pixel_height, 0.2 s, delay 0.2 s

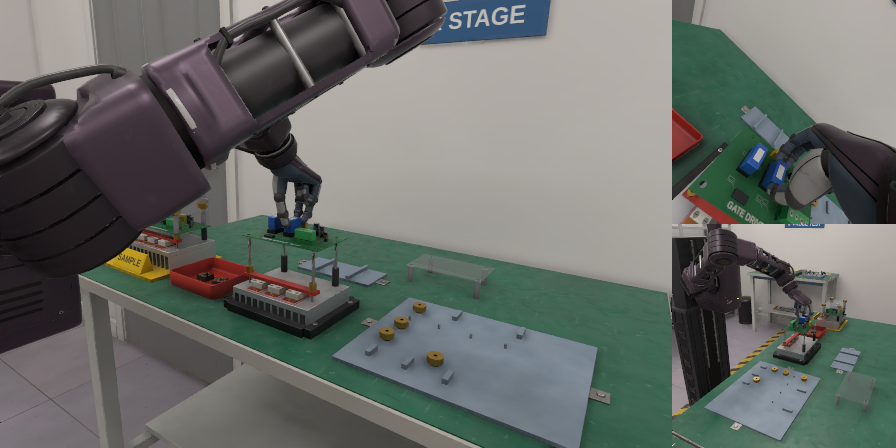R -69 168 710, 0 100 -1, 56 0 83, 24, tips 12 21 104, 21 58 105, 5 58 105, -9 36 47, -18 35 43. Base. Camera 324, 1 24 97, 100 -2 0

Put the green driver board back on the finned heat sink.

R292220152500500500485t501514496i499492498m500493498r500500500l500500500 B500500500
